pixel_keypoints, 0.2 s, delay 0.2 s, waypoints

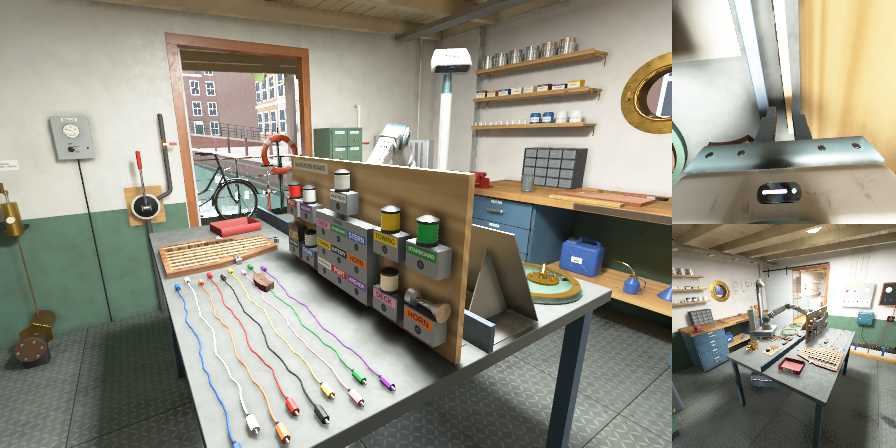R 62 93 1167, -15 98 16, -85 -4 -53, 21. Base. Camera 1348, -2 -97 -25

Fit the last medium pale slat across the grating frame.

R523492496522543495512543494 B500500500
